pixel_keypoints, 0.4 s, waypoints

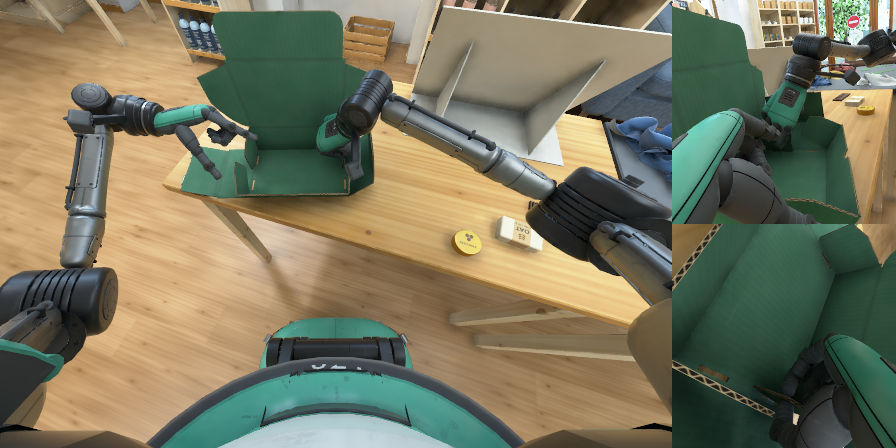R 20 -171 559, 35 7 93, -93 -10 36, 0, tips 17 37 105, 20 52 103, 6 45 62, -10 43 55, -22 42 50. L -210 -141 458, 62 60 49, -77 60 24, 66, tips 23 7 125, 16 -104 124, 6 -43 77, -10 -40 67, -22 -39 59. Base. Head 0 50. Camera 458, 0 -45 -90

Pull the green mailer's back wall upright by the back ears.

R489373530512403522504404523t504521487i502486494m500499501r500500500l500500500 L340321504390407495405383514t534389450i510463476m498394530r493400536l481422531 B500500500 E501500
